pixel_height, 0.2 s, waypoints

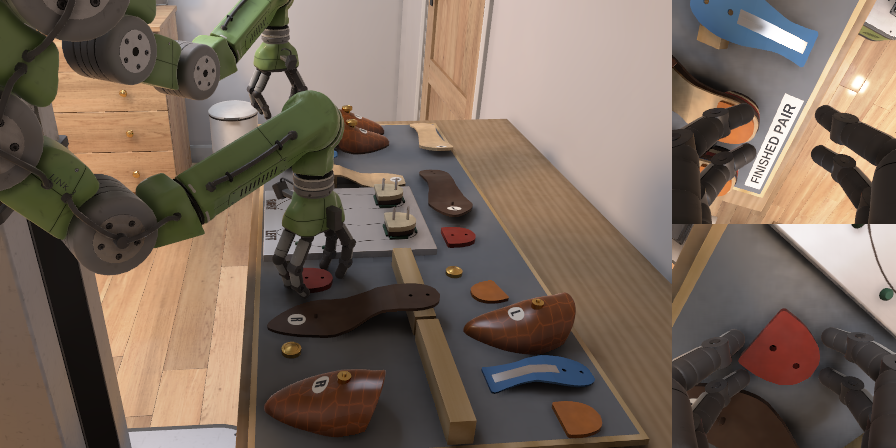R -29 541 819, 0 100 0, 72 0 70, 59, tips 19 -38 147, 18 37 146, -18 37 146, -18 -38 146. L -126 440 1341, 0 100 0, -89 0 -45, 47, tips 19 31 147, 18 -31 147, -18 -31 147, -18 32 146. Base. Camera 565, 0 48 88, 100 -1 0

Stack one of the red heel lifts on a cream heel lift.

R313276022500500500478t500512500i500488500m500488500r500511500 L277108125t500499500i500500500m500499500r500499500 B500500500
